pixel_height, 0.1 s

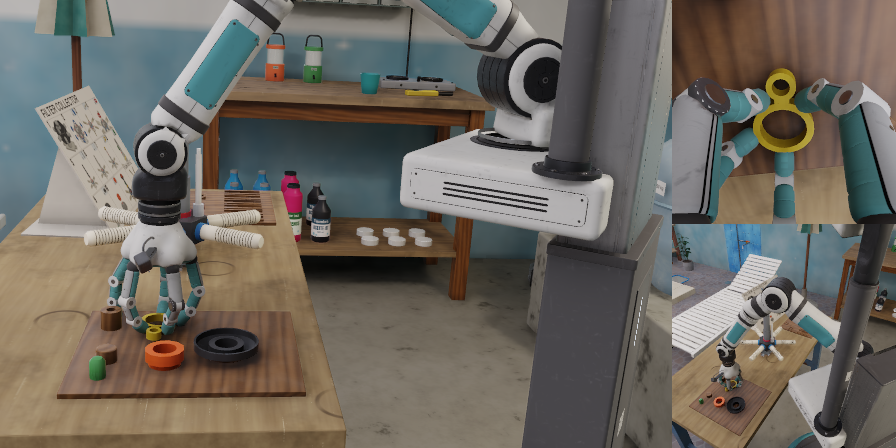R -236 464 1090, -1 100 0, -58 -1 81, 72, tips 0 -32 147, 28 -11 147, 41 57 151, -17 24 146, -29 -9 148. Base. Camera 482, 2 27 96, 100 -6 0

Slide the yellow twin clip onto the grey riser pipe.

R159318015500500499483t500502500i498503500m500500498r500499501l502501499 B500500500
